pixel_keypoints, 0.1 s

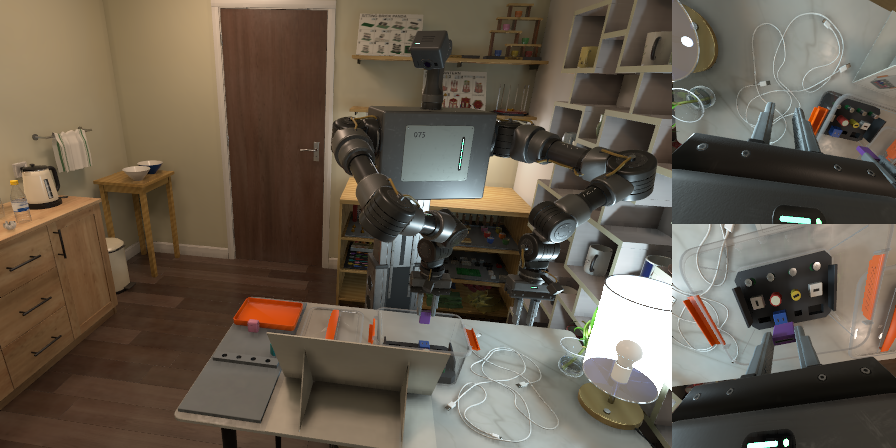R 268 259 1180, -3 93 38, -100 -6 7, 30. L 503 259 1068, -7 96 27, -100 -8 3, 26. Base. Camera 838, 3 -93 -36

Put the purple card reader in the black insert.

R604592511604642517597641516 L693580500 B500500500
